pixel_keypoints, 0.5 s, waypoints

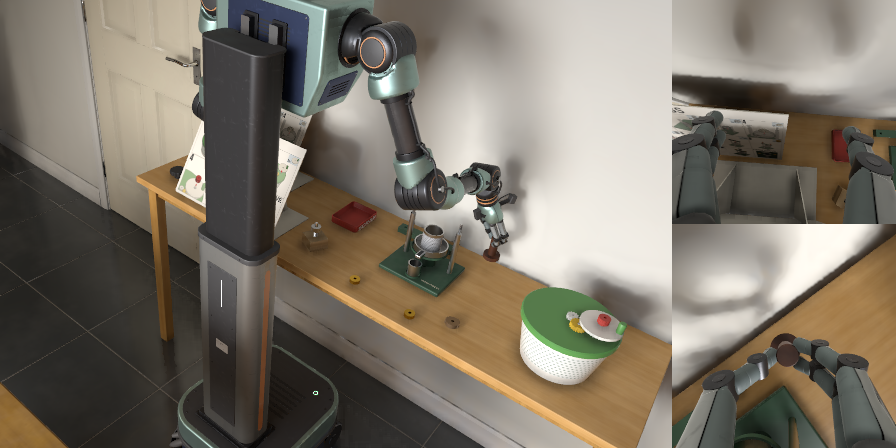R 462 40 1762, 29 71 64, 33 56 -76, 15, tips 0 -14 145, 12 18 147, -12 17 146. L -97 -449 1916, 19 51 84, 82 39 -43, 126, tips 0 75 145, 12 -74 147, -12 -74 147. Base. Camera 1862, 10 -83 -55

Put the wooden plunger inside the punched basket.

R619430463624472466628477472t500516493i500486495m500489496 L459246500 B500500500
